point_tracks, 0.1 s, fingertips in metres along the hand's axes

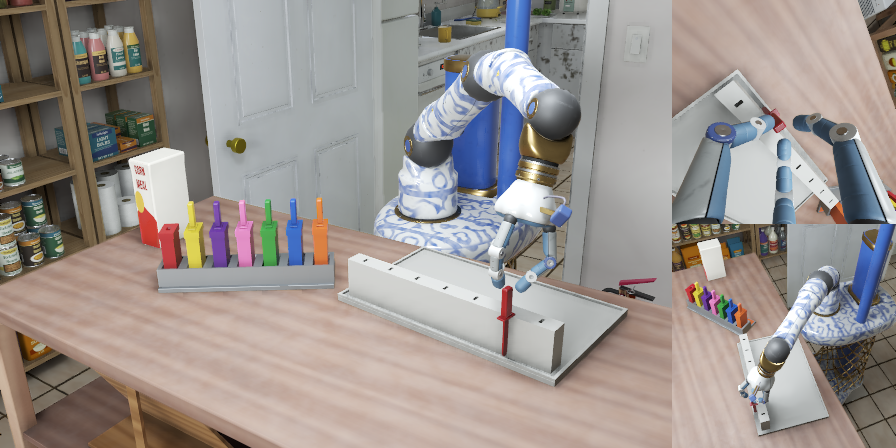R 256 82 1075, -24 96 13, -94 -26 22, 26, tips 0 -21 146, 18 10 146, -18 11 147. Base. Camera 1611, -4 -92 -38
0: (528.2, 200.5, 1.059)
1: (521.6, 282.4, 1.069)
2: (491.2, 273.8, 1.080)
3 thumb: (0.000, -0.021, 0.146)
4 index: (0.018, 0.010, 0.146)
5 middle: (-0.018, 0.011, 0.147)
base: (0.000, 0.000, 0.000)

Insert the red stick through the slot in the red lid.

0: (527.6, 210.2, 1.064)
1: (521.1, 291.6, 1.075)
2: (490.9, 283.0, 1.085)
4 index: (0.017, 0.010, 0.146)
5 middle: (-0.019, 0.011, 0.146)
